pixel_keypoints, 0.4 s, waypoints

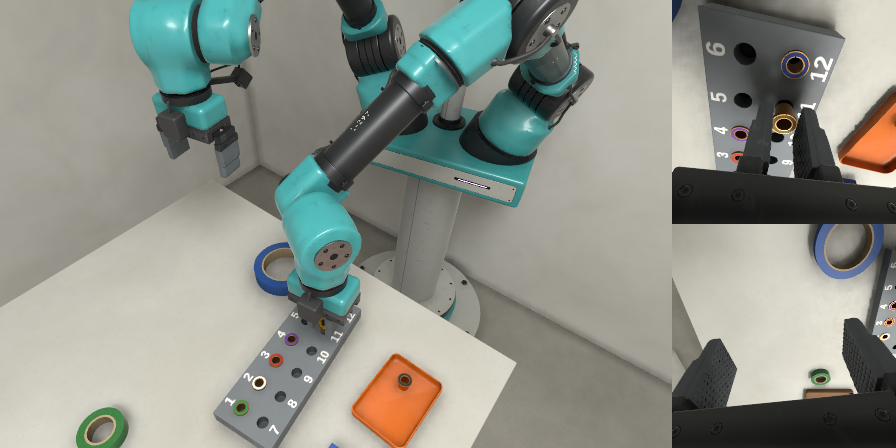R -210 -108 672, 0 72 69, 88 33 -34, 94. L -17 150 669, 0 72 69, 87 34 -36, 21. Camera 632, 0 -72 -69

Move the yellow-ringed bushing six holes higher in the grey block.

R349290500 L486572509493648514483640503
